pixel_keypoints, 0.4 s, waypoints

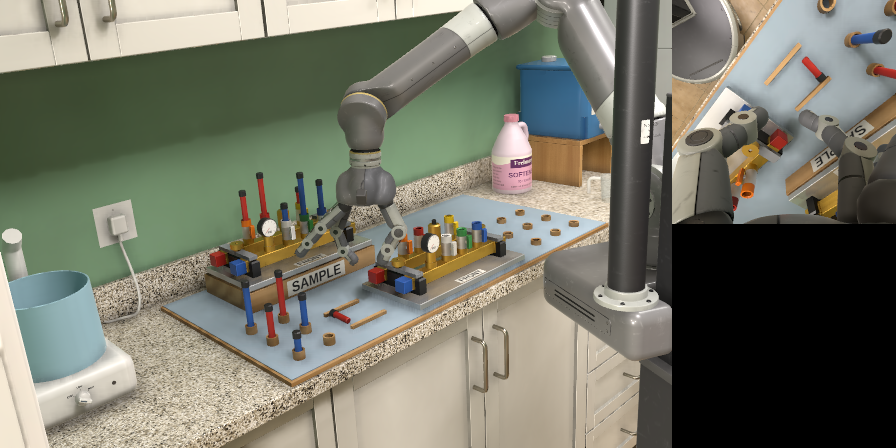R 61 59 1378, 3 96 27, -98 -2 18, 35, tips 0 -30 176, 30 125 156, 0 28 178, -30 125 157. Camera 1502, -9 -95 -31

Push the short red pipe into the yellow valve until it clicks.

R520459500538545508510553486t500500500i500500500m500501500r500500500
